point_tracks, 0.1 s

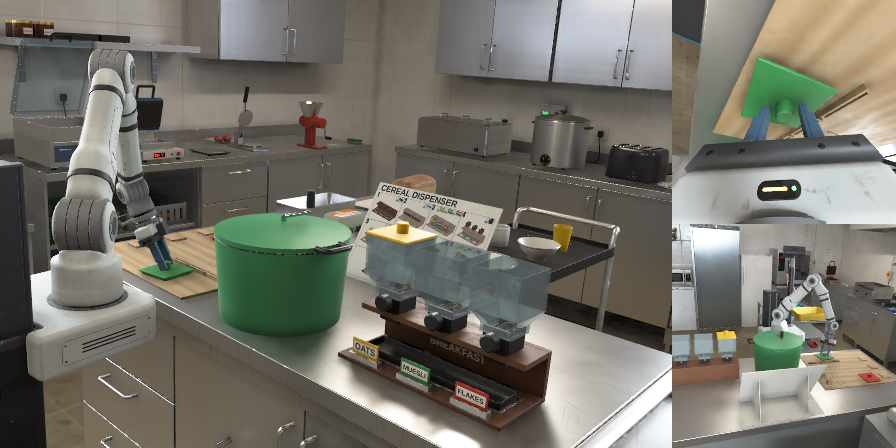R -477 110 1912, 36 91 20, 8 -24 97, 42. Base. Camera 641, 5 -97 -25
0: (147.0, 223.2, 1.888)
1: (161.2, 265.6, 1.882)
2: (168.2, 259.1, 1.942)
base: (0.000, 0.000, 0.000)

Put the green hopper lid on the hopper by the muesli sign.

0: (146.6, 223.4, 1.888)
1: (160.9, 265.7, 1.882)
2: (168.0, 259.2, 1.942)
